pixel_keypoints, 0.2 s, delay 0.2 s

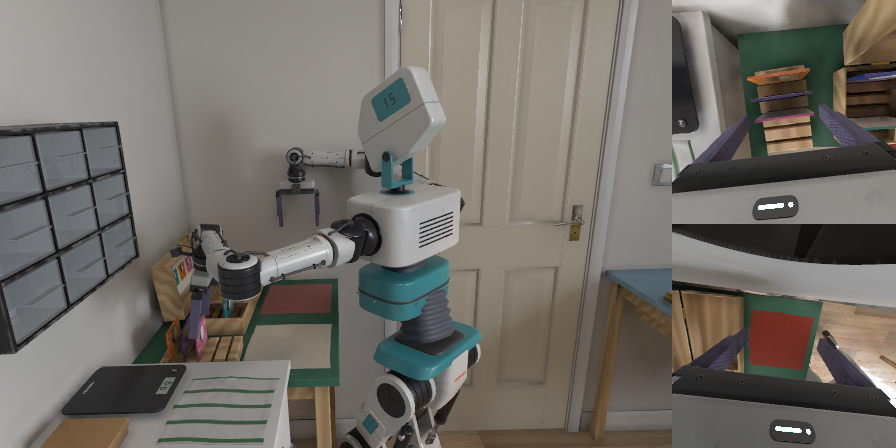R -142 -3 1681, 3 96 27, 100 -2 -4, 128. L -387 277 1230, -18 95 25, -7 -26 96, 128. Base. Camera 700, -3 -96 -27

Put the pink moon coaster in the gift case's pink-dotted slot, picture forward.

R461452500 L369596504370635504358674505 B500500500
